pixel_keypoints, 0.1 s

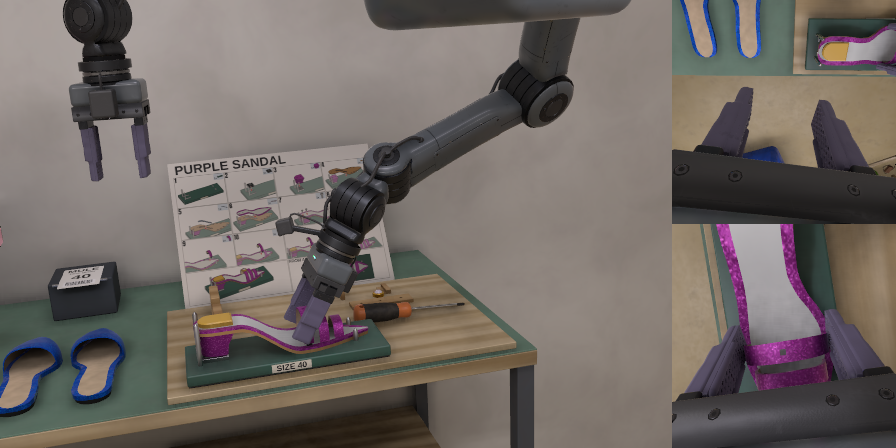R -58 158 1156, -44 89 12, -22 -23 95, 73. L -304 -76 1037, 7 96 26, 100 -7 2, 56. Base. Camera 504, -7 -96 -25

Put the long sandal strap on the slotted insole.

R496548500469667494457631505 L273289500312415500258421500 B500500500
